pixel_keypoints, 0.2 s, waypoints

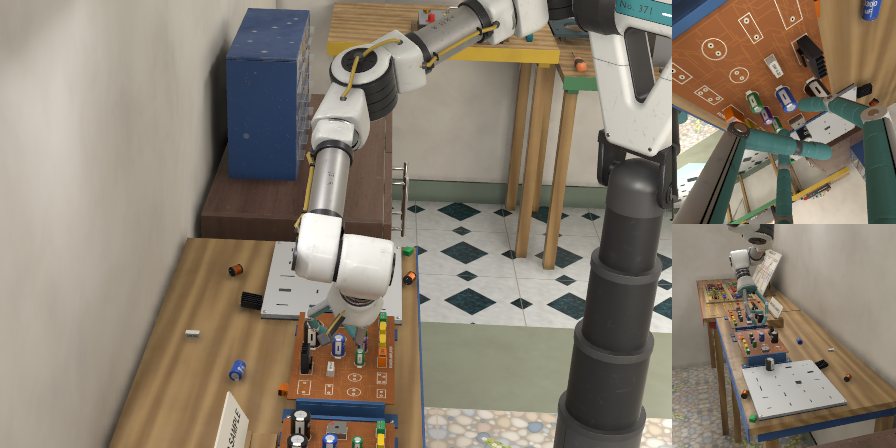R 13 181 1723, -10 43 90, -43 -83 35, 50, tips 0 46 164, 21 12 199, -21 12 200. Base. Camera 1033, 2 -89 -45

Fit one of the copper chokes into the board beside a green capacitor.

R485595503503679492472637498t500500500i500500500m500500500 B500500500
